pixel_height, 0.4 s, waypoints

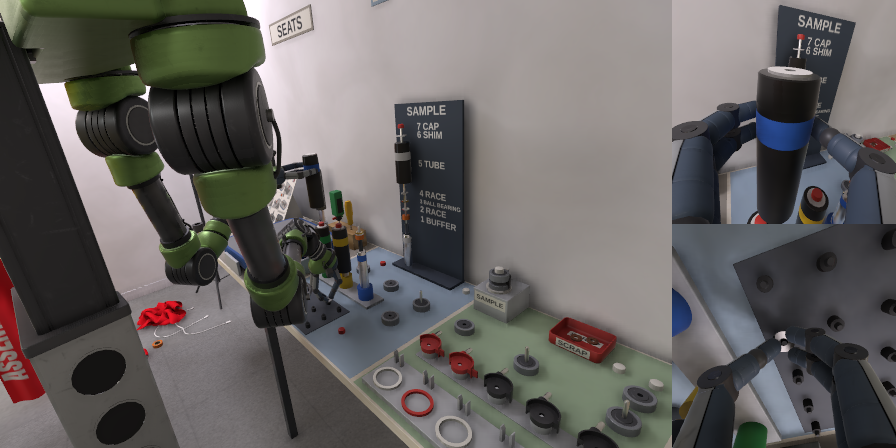R -97 590 980, 0 100 0, -92 0 -39, 5, tips 0 -11 146, 12 10 147, -12 11 147. L -105 223 1134, 97 0 24, 24 0 -97, 41, tips 0 29 144, 12 -29 145, -12 -29 146. Base. Camera 624, -4 34 94, 99 12 0

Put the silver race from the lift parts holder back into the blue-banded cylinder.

R325287060500500500495t500512495i500492497m500491496 L310168401500500500486t500461481i500531489m500532489 B500500500
